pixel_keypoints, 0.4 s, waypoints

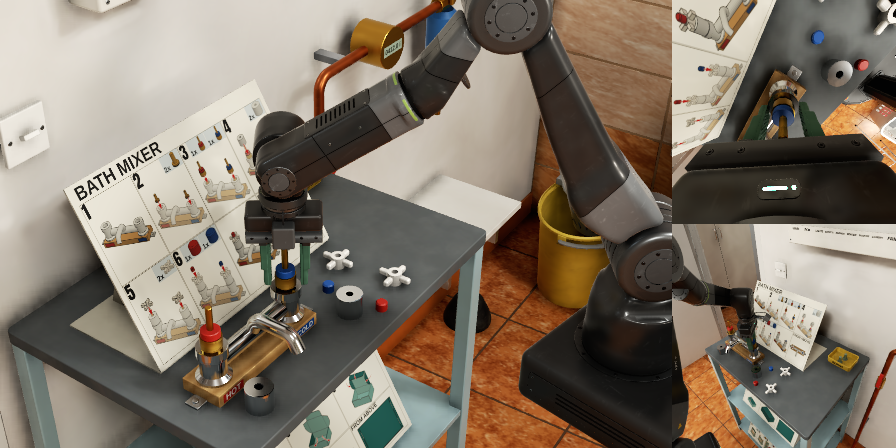R -75 76 1583, 0 83 56, 100 -1 1, 43. Base. Camera 1046, 0 -83 -56

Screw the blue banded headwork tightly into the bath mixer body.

R447474500436590487462561513 B500500500
